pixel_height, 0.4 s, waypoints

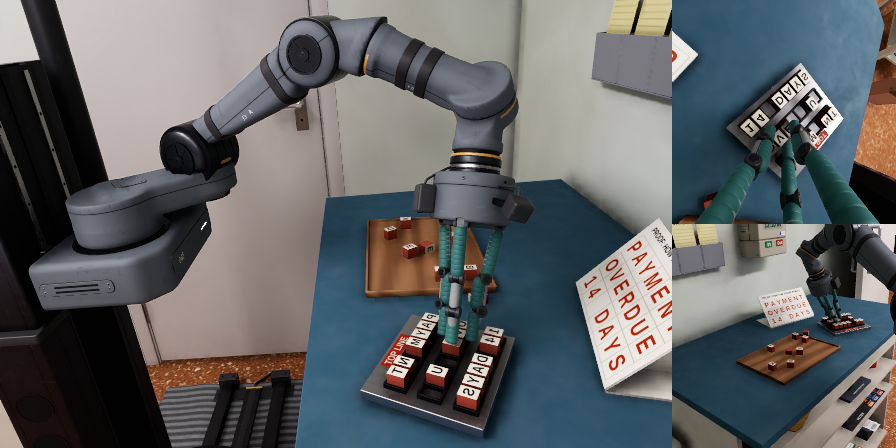R 119 379 508, -19 91 -37, -42 -42 -80, 26. Base. Camera 424, -4 39 92, 100 9 0

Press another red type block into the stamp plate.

R454338031501500501474 B500499500
